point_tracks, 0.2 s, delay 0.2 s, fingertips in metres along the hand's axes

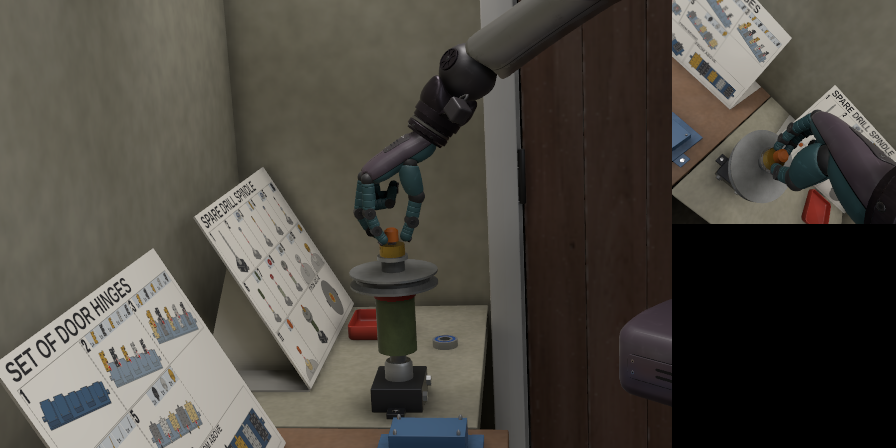R 75 12 1418, 7 97 21, -100 7 0, 17, tips 15 28 124, 24 60 126, 6 60 126, -10 41 66, -21 39 60. Base. Camera 559, -7 -98 -21
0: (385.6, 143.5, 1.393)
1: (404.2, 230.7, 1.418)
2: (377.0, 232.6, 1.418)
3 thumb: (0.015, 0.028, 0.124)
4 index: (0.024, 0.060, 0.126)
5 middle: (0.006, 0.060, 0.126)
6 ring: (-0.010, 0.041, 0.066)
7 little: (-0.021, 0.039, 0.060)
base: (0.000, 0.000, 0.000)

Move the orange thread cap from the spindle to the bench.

0: (385.8, 142.3, 1.393)
1: (398.4, 229.9, 1.418)
2: (383.6, 230.9, 1.418)
3 thumb: (0.019, 0.063, 0.110)
4 index: (0.021, 0.044, 0.119)
5 middle: (0.005, 0.045, 0.117)
6 ring: (-0.010, 0.041, 0.061)
7 little: (-0.020, 0.039, 0.056)
